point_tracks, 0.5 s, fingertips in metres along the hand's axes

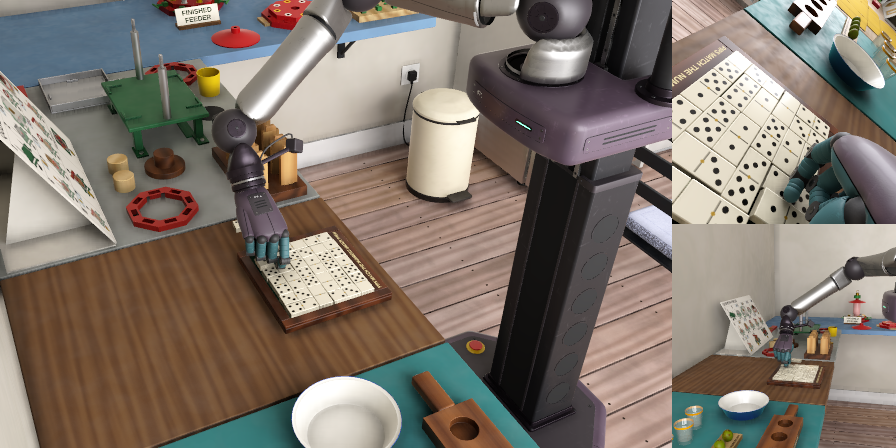R -112 66 1352, -3 81 59, 47 53 -71, 11, tips 18 28 107, 18 64 108, 7 45 63, -10 43 56, -22 42 51. Base. Camera 869, 3 -81 -58
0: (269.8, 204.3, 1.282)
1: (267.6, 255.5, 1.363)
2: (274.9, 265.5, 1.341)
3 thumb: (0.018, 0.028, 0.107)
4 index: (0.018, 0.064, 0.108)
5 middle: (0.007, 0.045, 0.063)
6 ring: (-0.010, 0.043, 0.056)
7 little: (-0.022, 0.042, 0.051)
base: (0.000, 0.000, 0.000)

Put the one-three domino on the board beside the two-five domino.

0: (270.9, 206.4, 1.284)
1: (268.6, 257.4, 1.366)
2: (275.9, 267.4, 1.344)
3 thumb: (0.018, 0.027, 0.107)
4 index: (0.018, 0.065, 0.108)
6 ring: (-0.010, 0.044, 0.056)
7 little: (-0.021, 0.042, 0.051)
